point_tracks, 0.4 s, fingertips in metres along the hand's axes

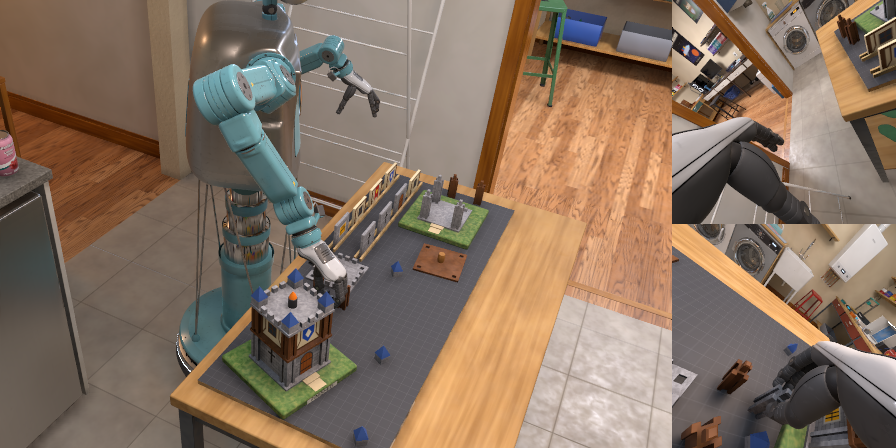R -18 161 1485, -8 82 57, 73 44 -53, 18, tips 15 29 125, 24 63 126, 6 62 126. L 68 -364 2195, -12 82 57, -99 -4 -15, 96, tips 15 12 123, 21 -106 124, 4 -106 125. Base. Camera 1059, 7 -82 -57
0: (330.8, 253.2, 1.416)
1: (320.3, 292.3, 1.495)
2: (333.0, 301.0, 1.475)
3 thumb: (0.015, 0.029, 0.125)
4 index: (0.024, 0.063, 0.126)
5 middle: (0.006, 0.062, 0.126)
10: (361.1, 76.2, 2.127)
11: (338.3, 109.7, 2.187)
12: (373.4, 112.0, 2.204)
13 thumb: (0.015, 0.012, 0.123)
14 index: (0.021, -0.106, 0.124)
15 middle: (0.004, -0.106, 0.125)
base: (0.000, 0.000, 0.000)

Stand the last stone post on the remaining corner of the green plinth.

0: (331.2, 252.5, 1.416)
1: (323.5, 293.5, 1.490)
2: (330.6, 298.3, 1.478)
3 thumb: (0.016, 0.044, 0.121)
4 index: (0.023, 0.058, 0.124)
5 middle: (0.006, 0.056, 0.123)
10: (361.1, 76.1, 2.127)
11: (338.3, 109.7, 2.187)
12: (373.5, 112.0, 2.204)
